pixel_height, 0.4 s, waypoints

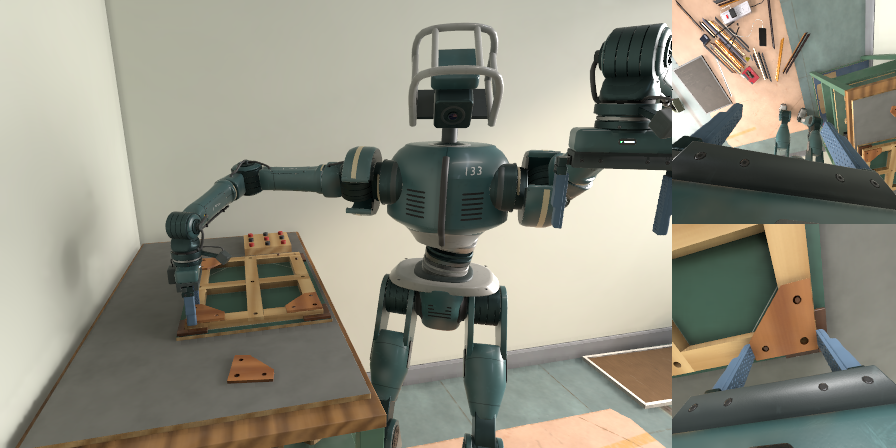R -342 478 928, 0 100 0, 22 0 -97, 85. L 359 163 556, 0 100 0, -96 0 29, 110. Base. Camera 529, 0 28 96, 100 1 0

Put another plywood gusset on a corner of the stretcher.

R192310050500500500517 L607220366 B500500500
